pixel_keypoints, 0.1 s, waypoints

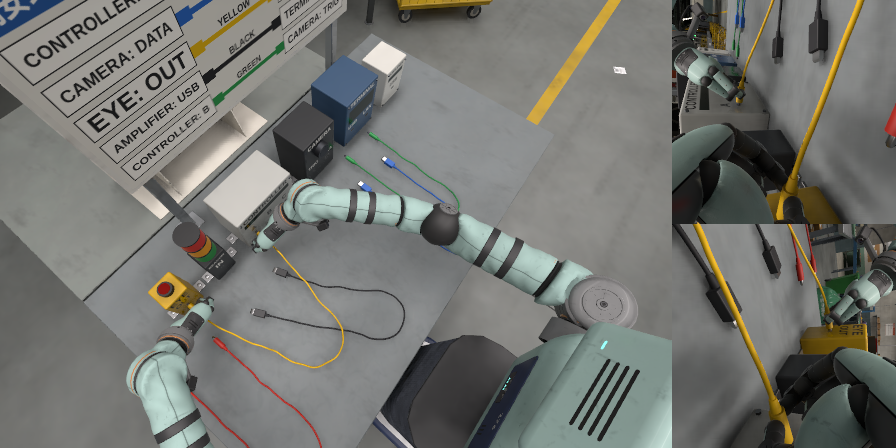R -185 35 822, -46 2 89, -59 74 -32, 3, tips 16 27 90, 16 47 91, 5 38 53. L -319 193 751, -47 -2 88, -62 72 -32, 2, tips 16 -27 90, 16 -47 91, 5 -37 53. Base. Camera 821, 2 -38 -92

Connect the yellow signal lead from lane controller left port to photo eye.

R438517502426513500422520503t501519489i504483488m500500501 L363646500355627502361620499t502481489i504517488m500500500 B500500500
